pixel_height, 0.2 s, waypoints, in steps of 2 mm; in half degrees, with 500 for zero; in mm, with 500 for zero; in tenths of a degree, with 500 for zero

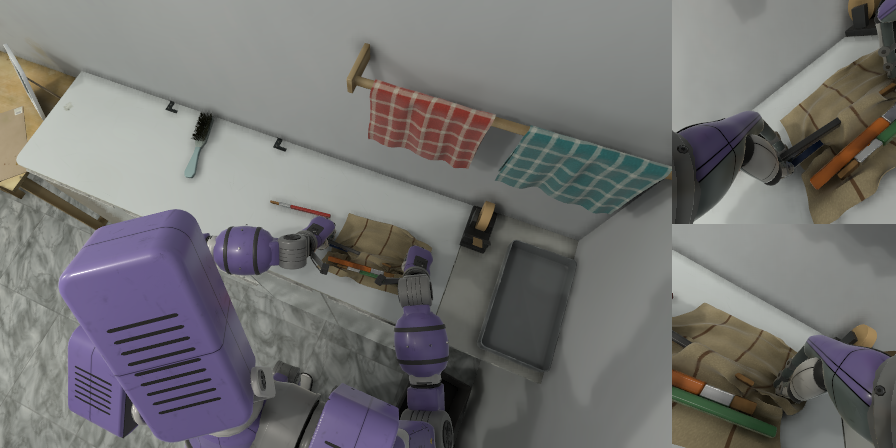R 101 1154 316, -13 99 5, 40 0 92, 0, tips 16 45 124, 23 52 126, 4 45 124, -13 46 121. L -121 1144 389, 0 100 1, -45 1 -89, 0, tips 17 -41 123, 21 -55 125, 4 -53 125, -13 -49 122. Base. Camera 1965, -8 93 36, 100 8 0

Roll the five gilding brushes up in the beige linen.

R407266403499500500500t501513495i498489496m500499500r500501500 L321239410500500500500t498487494i499509497m500504498r500500500 B500500500
